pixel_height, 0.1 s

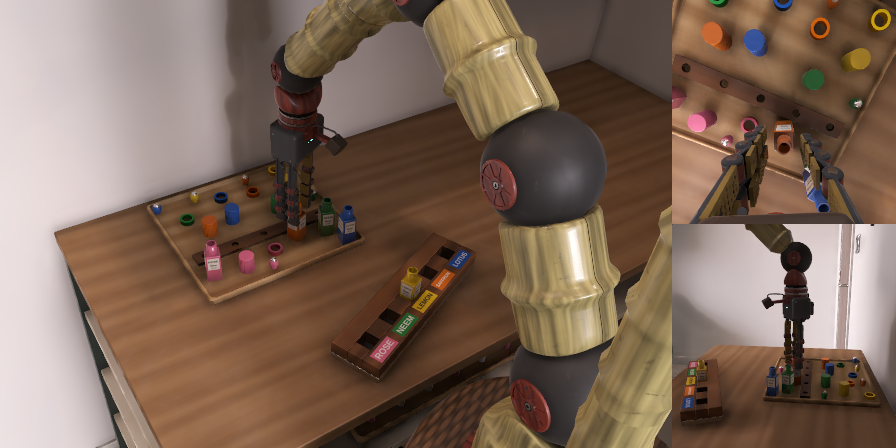R -40 794 991, -1 100 0, 53 0 85, 42. Base. Camera 878, 3 65 76, 100 -4 0

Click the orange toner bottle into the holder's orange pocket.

R296214059500500500500 B500500500
